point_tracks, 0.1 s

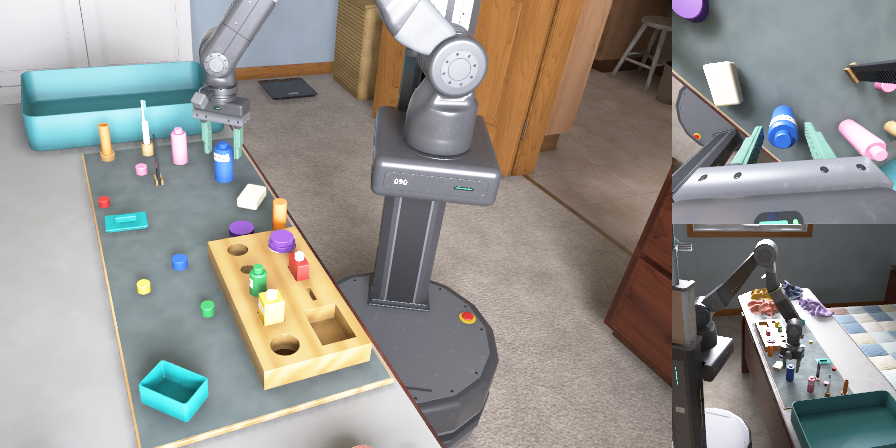R -248 -163 1315, -8 83 55, -97 -20 17, 58. Base. Camera 1400, 8 -83 -55
0: (220.4, 96.9, 1.250)
1: (238.6, 151.9, 1.309)
2: (205.4, 145.6, 1.322)
base: (0.000, 0.000, 0.000)

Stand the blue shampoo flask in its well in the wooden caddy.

0: (220.5, 98.8, 1.252)
1: (238.6, 153.7, 1.311)
2: (205.4, 147.3, 1.324)
